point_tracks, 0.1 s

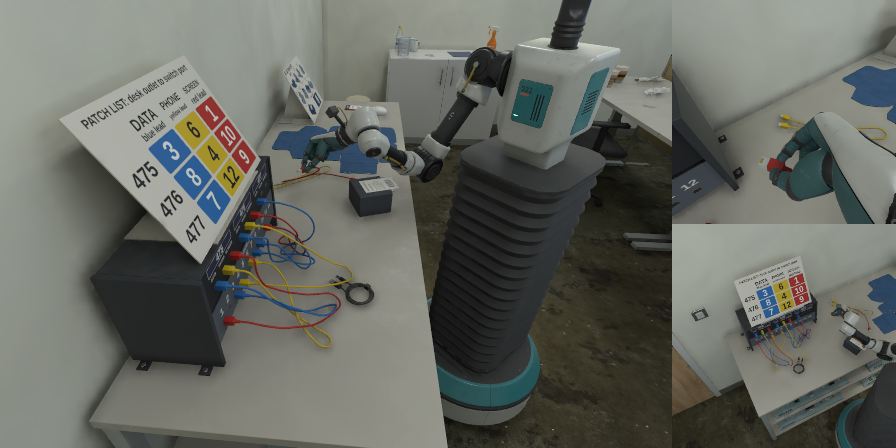R -89 -172 1131, -53 83 17, -53 -48 70, 1, tips 17 35 124, 16 58 125, 7 45 63, -10 44 55, -22 42 50. Base. Camera 683, 0 -81 -58
0: (326.6, 131.4, 1.111)
1: (307.2, 167.4, 1.124)
2: (303.9, 164.7, 1.139)
3: (0.017, 0.035, 0.124)
4: (0.016, 0.058, 0.125)
5: (0.007, 0.045, 0.063)
6: (-0.010, 0.044, 0.055)
7: (-0.022, 0.042, 0.050)
base: (0.000, 0.000, 0.000)

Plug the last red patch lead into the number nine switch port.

0: (328.6, 131.2, 1.105)
1: (308.1, 166.6, 1.121)
2: (305.3, 164.1, 1.136)
3: (0.019, 0.051, 0.119)
4: (0.019, 0.041, 0.119)
6: (-0.010, 0.043, 0.056)
7: (-0.021, 0.041, 0.051)
